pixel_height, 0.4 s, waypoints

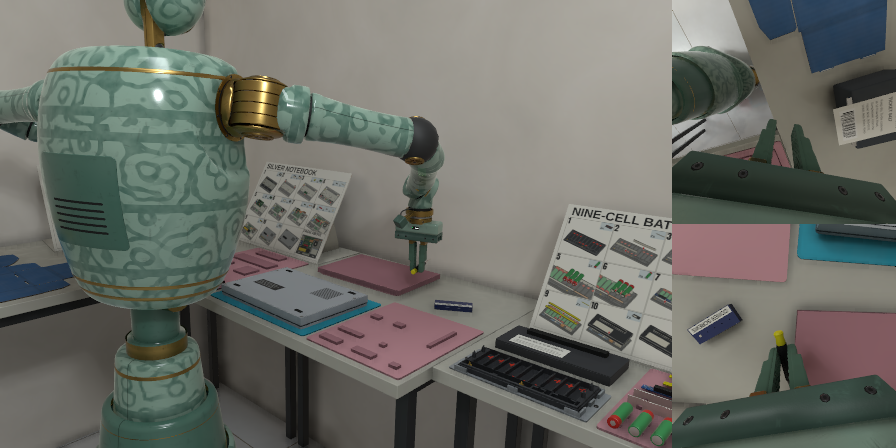R 212 430 1393, 0 100 0, -89 0 47, 12. L -606 377 1523, 0 100 0, -26 0 97, 22. Base. Camera 506, 0 22 97, 100 -1 0

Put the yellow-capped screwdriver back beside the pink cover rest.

R426281038500529499488 L115230130
